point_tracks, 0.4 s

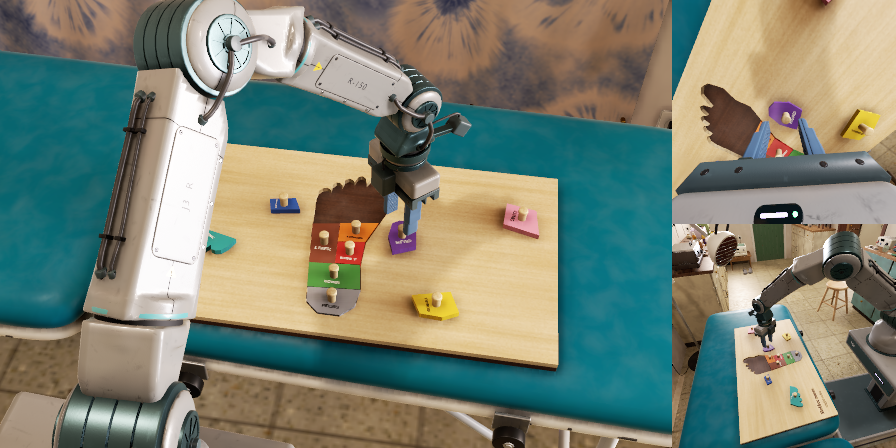R 96 -13 1273, 1 67 74, 53 63 -57, 40. Camera 1733, -1 -67 -74
0: (403.2, 155.9, 1.184)
1: (388.1, 202.1, 1.291)
2: (411.2, 227.3, 1.256)

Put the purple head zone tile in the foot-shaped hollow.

0: (406.4, 156.6, 1.184)
1: (390.2, 203.3, 1.289)
2: (415.2, 227.5, 1.256)
